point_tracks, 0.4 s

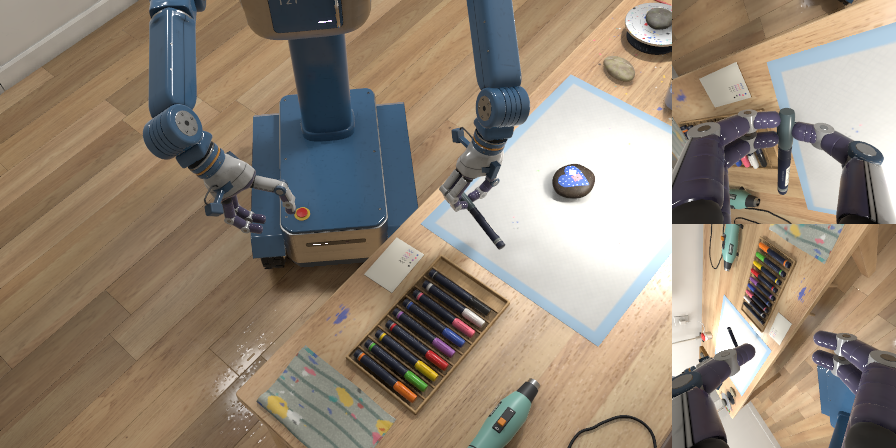R -106 -12 1227, 64 57 51, -75 31 59, 60, tips 0 -39 137, 12 38 139, -12 38 139. L 251 -42 1376, -15 68 72, 86 -27 44, 11, tips 0 16 130, 12 -11 130, -12 -13 130. Camera 1984, -8 -55 -83
0: (224.4, 174.9, 1.166)
1: (290.6, 208.7, 1.204)
2: (258.6, 223.4, 1.251)
3: (0.000, -0.039, 0.137)
4: (0.012, 0.038, 0.139)
5: (-0.012, 0.038, 0.139)
10: (481.5, 155.7, 1.290)
11: (469.3, 199.7, 1.382)
12: (457.0, 203.7, 1.369)
13: (0.000, 0.016, 0.130)
14: (0.012, -0.011, 0.130)
15: (-0.012, -0.013, 0.130)

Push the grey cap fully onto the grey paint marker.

0: (224.3, 174.9, 1.165)
1: (290.5, 208.8, 1.203)
2: (258.5, 223.5, 1.251)
10: (488.0, 172.0, 1.340)
11: (481.0, 214.6, 1.430)
12: (474.5, 219.0, 1.420)
13: (0.000, 0.003, 0.123)
14: (0.012, -0.001, 0.124)
15: (-0.012, 0.000, 0.122)
